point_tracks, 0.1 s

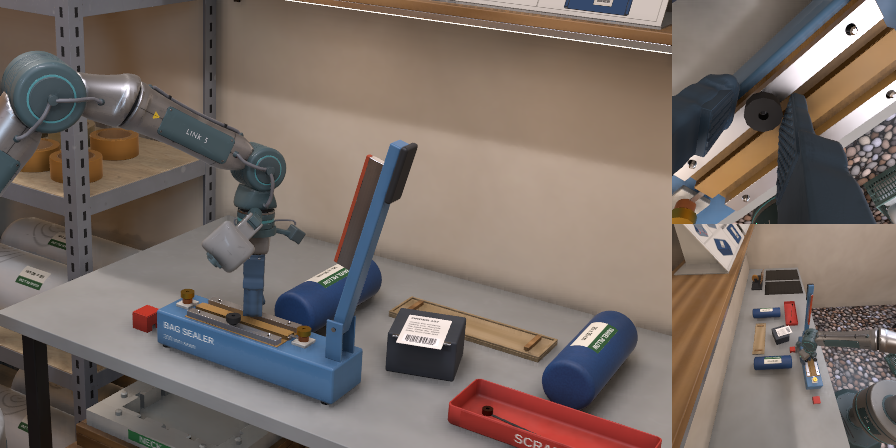R -143 145 1797, -5 97 23, 2 23 -97, 32. Base. Camera 854, 4 -94 -34
0: (254.2, 239.8, 1.770)
1: (252.9, 302.8, 1.823)
2: (251.0, 312.1, 1.772)
base: (0.000, 0.000, 0.000)

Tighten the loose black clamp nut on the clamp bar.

0: (253.7, 239.7, 1.772)
1: (252.6, 305.5, 1.809)
2: (253.5, 309.1, 1.789)
